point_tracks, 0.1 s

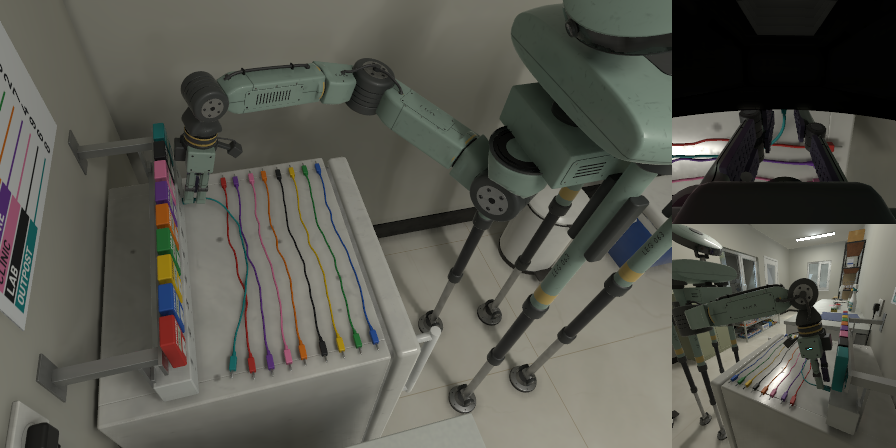R -310 -72 1013, -29 65 70, -26 -76 59, 22. Base. Camera 821, 5 -62 -78
0: (198.0, 148.4, 0.929)
1: (194.1, 197.1, 1.001)
2: (192.6, 183.2, 1.025)
base: (0.000, 0.000, 0.000)

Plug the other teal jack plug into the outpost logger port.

0: (201.6, 147.7, 0.906)
1: (198.2, 198.1, 0.977)
2: (195.2, 184.1, 1.001)
